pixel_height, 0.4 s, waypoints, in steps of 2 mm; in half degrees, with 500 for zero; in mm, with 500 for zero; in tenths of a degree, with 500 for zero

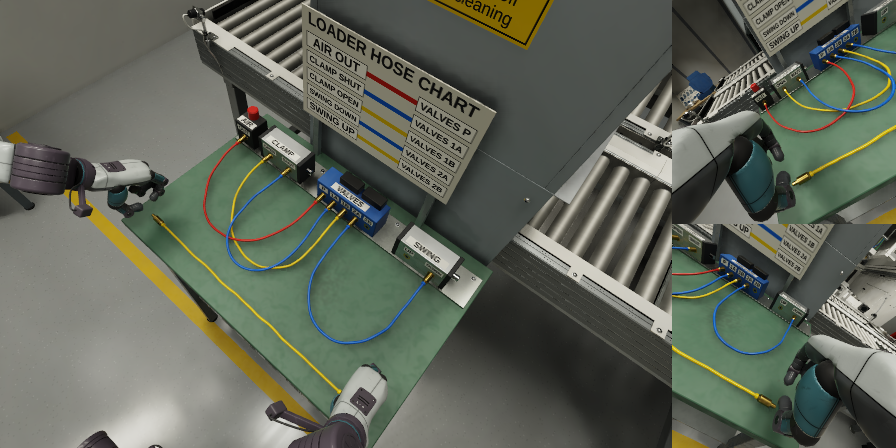R 82 818 89, 0 100 0, 66 0 75, 9, tips 24 37 133, 26 79 135, 8 54 93. L -408 814 518, 0 100 0, -65 0 -76, 8, tips 24 -38 133, 26 -79 135, 8 -54 93. Base. Camera 1746, 5 86 51, 100 -6 0

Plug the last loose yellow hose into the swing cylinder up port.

R341391438500501500499t500500500i499500500m500500500 L160221439499498500501t500501499i500500500m500500500 B500500500
